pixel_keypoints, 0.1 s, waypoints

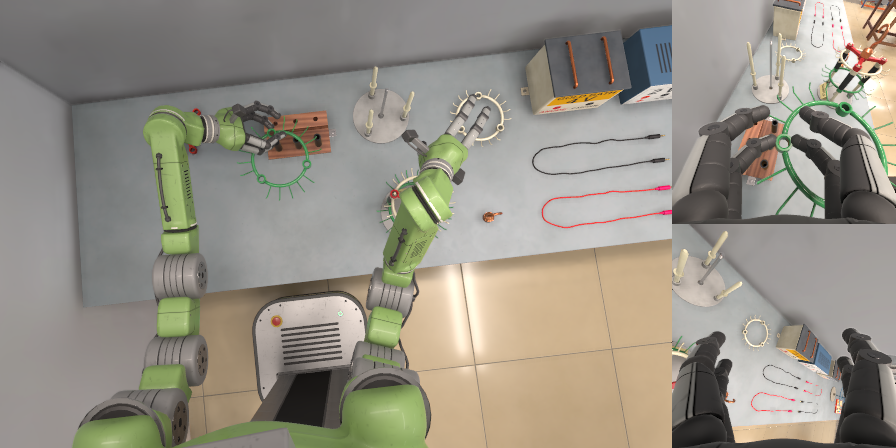R 239 -193 970, 35 -64 69, 51 -48 -71, 126, tips 18 -74 147, 18 74 147, -18 74 147, -18 -74 147. L -145 -224 1114, 80 -12 59, 29 94 -19, 32, tips 18 24 147, 18 -24 147, -18 -15 144, -18 16 145. Base. Camera 1345, -2 -11 -99

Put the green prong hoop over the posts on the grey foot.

R603406500i500500500m500500500r500500500 L391356497440369498435343496i500500500m500517493r500482492 B500500500
